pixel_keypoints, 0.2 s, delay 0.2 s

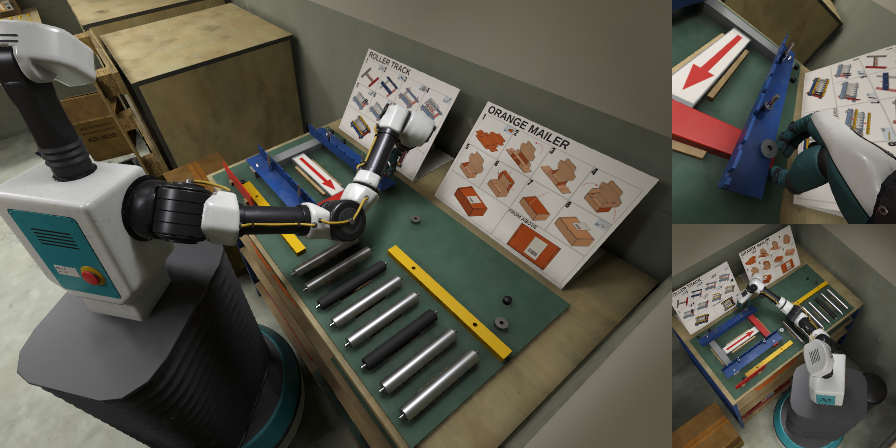R 161 -172 1101, 6 68 73, -42 -64 64, 20, tips 15 28 124, 24 66 125, 6 62 124, -10 40 66, -21 39 59. Base. Camera 757, -6 -68 -73

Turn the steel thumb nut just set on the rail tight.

R545367503547423500540410506t500500500i500499500m500503501r500500500l501500500 B500500500
